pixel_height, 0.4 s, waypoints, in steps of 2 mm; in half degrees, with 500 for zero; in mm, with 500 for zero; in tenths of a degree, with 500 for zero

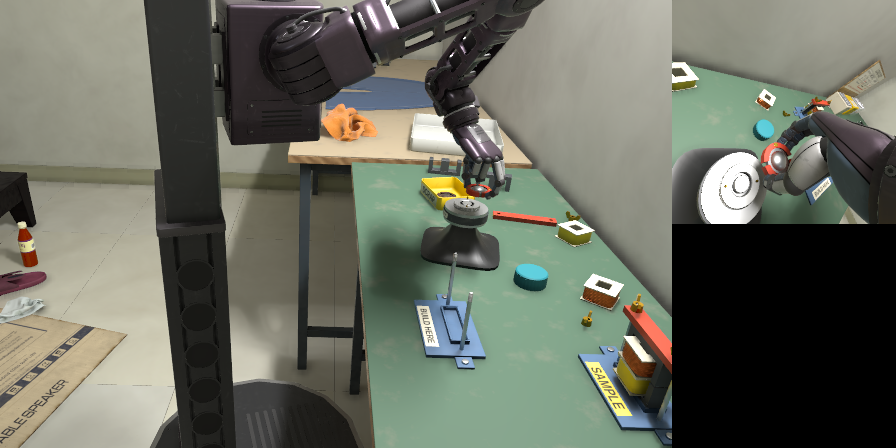R 282 390 959, 1 100 0, 64 0 -77, 40, tips 13 12 105, 20 64 105, 6 64 105, -8 35 48, -18 35 43. Base. Camera 1338, 2 44 90, 100 -4 0

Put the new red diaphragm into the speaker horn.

R468187474499517501486t501516498i499492499m500491498r500500500l500499501 B499500500
